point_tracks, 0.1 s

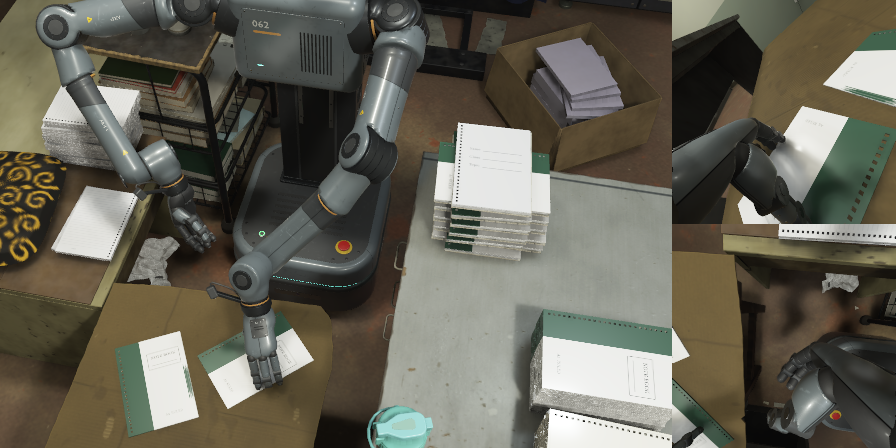R -314 41 1776, 66 75 -8, -28 34 90, 38, tips 17 20 123, 26 74 125, 6 74 125, -15 74 121. L -167 297 1655, 5 55 83, -16 -82 55, 96, tips 17 13 122, 29 -106 123, 6 -107 124, -18 -107 121. Camera 1976, 0 -59 -80
0: (169.9, 202.5, 1.785)
1: (203.8, 236.4, 1.749)
2: (200.9, 244.2, 1.802)
3: (0.017, 0.020, 0.123)
4: (0.026, 0.074, 0.125)
5: (0.006, 0.074, 0.125)
6: (-0.015, 0.074, 0.121)
10: (251.4, 334.4, 1.555)
11: (256.6, 333.9, 1.687)
12: (262.3, 382.1, 1.624)
13: (0.017, 0.013, 0.122)
14: (0.029, -0.106, 0.123)
15: (0.006, -0.107, 0.124)
16: (-0.018, -0.107, 0.121)

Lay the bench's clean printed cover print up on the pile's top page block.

0: (169.8, 202.5, 1.785)
1: (203.8, 236.4, 1.750)
2: (200.9, 244.2, 1.802)
3: (0.017, 0.019, 0.124)
6: (-0.015, 0.073, 0.121)
10: (246.7, 325.0, 1.569)
11: (253.9, 325.2, 1.701)
12: (256.2, 373.1, 1.636)
14: (0.029, -0.107, 0.123)
16: (-0.018, -0.107, 0.122)
